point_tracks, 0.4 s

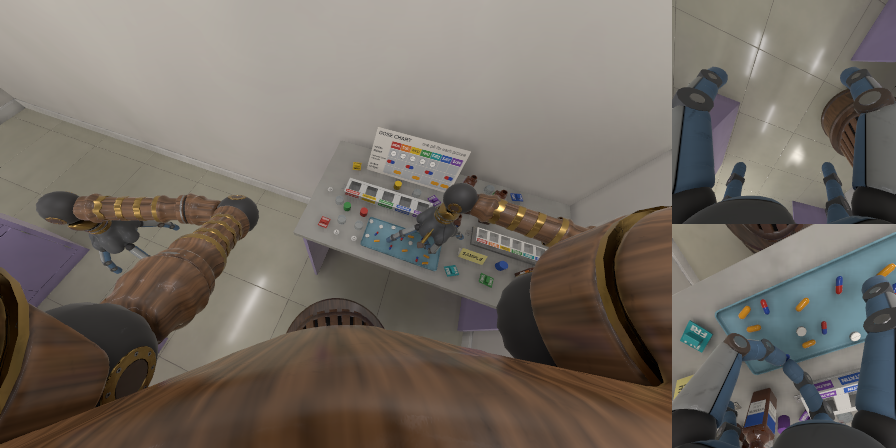R 333 58 858, 0 45 89, -4 -89 45, 2, tips 0 -10 163, 131 0 169, 0 12 163, -138 0 165. L -681 85 815, 0 44 90, 67 -66 33, 195, tips 0 110 179, 110 0 179, 0 -110 179, -110 0 179. Camera 839, 0 -45 -90
0: (435.0, 224.2, 0.751)
1: (423.2, 241.0, 0.854)
2: (421.9, 235.7, 0.863)
3: (0.000, -0.010, 0.163)
4: (0.131, 0.000, 0.169)
5: (0.000, 0.012, 0.163)
6: (-0.138, 0.000, 0.165)
10: (117.8, 233.1, 0.708)
11: (173.4, 226.6, 0.851)
12: (116.7, 268.4, 0.780)
13: (0.000, 0.110, 0.179)
14: (0.110, 0.000, 0.179)
15: (0.000, -0.110, 0.179)
16: (-0.110, 0.000, 0.179)

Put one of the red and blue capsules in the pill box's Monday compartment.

0: (447.5, 223.2, 0.737)
1: (434.0, 240.3, 0.840)
2: (432.6, 235.2, 0.849)
3: (0.000, -0.008, 0.162)
5: (0.000, 0.009, 0.161)
6: (-0.139, 0.000, 0.164)
